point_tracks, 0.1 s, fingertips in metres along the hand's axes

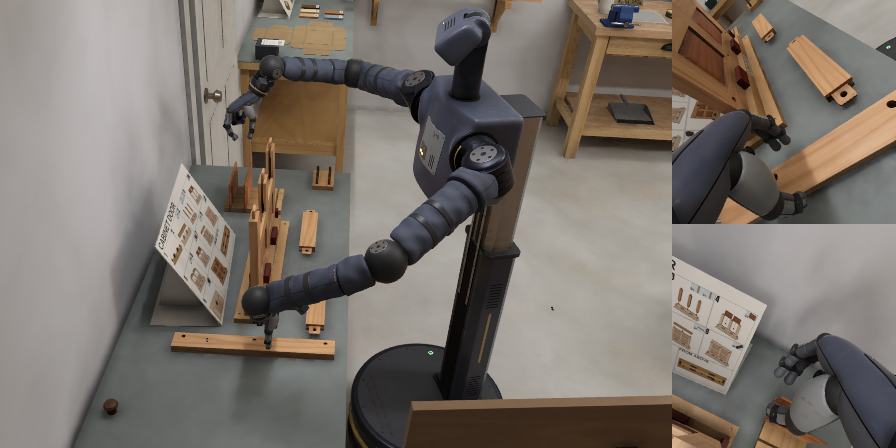R -285 -269 2034, 5 92 38, -100 4 3, 29, tips 15 25 125, 24 69 125, 6 69 126, -10 40 66, -21 39 60. L -169 281 1716, -4 83 56, -3 56 -83, 59, tips 15 -10 124, 24 -83 125, 7 -84 126, -10 -40 66, -21 -39 60. Base. Camera 1268, 5 -82 -56
0: (237.1, 94.8, 1.989)
1: (249.2, 133.9, 2.034)
2: (233.2, 134.5, 2.035)
3 thumb: (0.015, 0.025, 0.125)
4 index: (0.024, 0.069, 0.125)
5 middle: (0.006, 0.069, 0.126)
6 ring: (-0.010, 0.040, 0.066)
7 little: (-0.021, 0.039, 0.060)
10: (268.5, 296.9, 1.649)
11: (267.3, 343.7, 1.684)
12: (270.7, 322.4, 1.749)
13 thumb: (0.015, -0.010, 0.124)
14 index: (0.024, -0.083, 0.125)
15 middle: (0.007, -0.084, 0.126)
16 ring: (-0.010, -0.040, 0.066)
17 little: (-0.021, -0.039, 0.060)
base: (0.000, 0.000, 0.000)

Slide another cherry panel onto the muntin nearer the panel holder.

0: (237.1, 97.3, 2.012)
1: (249.7, 135.4, 2.060)
2: (233.8, 136.2, 2.062)
4 index: (0.023, 0.068, 0.125)
6 ring: (-0.010, 0.041, 0.066)
7 little: (-0.021, 0.039, 0.059)
10: (268.7, 297.1, 1.649)
11: (267.4, 343.9, 1.683)
12: (270.8, 322.5, 1.749)
17 little: (-0.021, -0.039, 0.059)
